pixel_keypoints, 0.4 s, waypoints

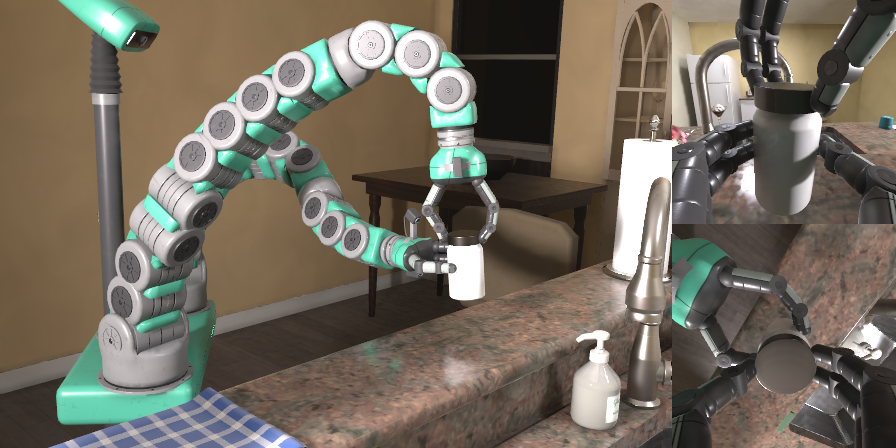R 214 16 1255, 10 98 17, 98 -7 -19, 47, tips 0 -32 145, 12 33 146, -12 32 146. L 217 67 1271, 65 10 -76, -76 18 -63, 52, tips 0 37 145, 12 -33 147, -12 -32 146. Camera 430, 2 -98 -20

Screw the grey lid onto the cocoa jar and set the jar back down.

R620409501615511514634517487t500531489i500473493m500474492 L575543500614562504637551497t500468490i500525493m500527492
